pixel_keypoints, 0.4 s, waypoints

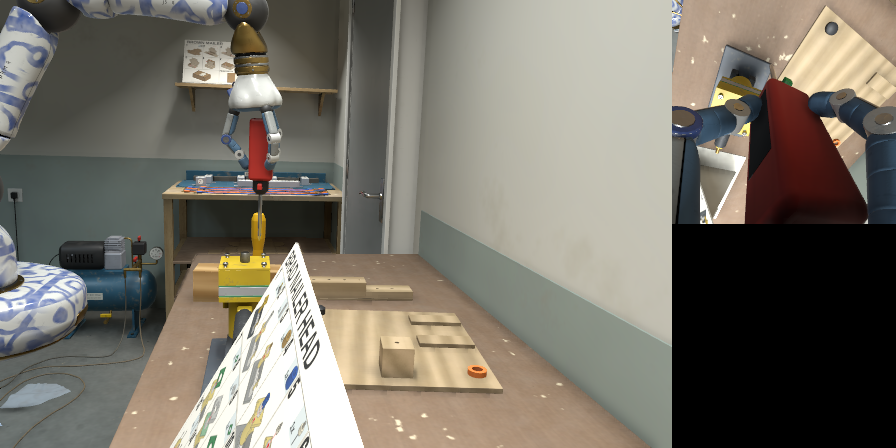R -133 -112 976, 7 97 25, 100 -8 5, 41, tips 0 -26 146, 26 15 146, -25 15 146. Base. Camera 400, 3 -98 -18

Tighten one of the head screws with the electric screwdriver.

R396271386390388390419385389t500531483i461478472m538480473 B500500500
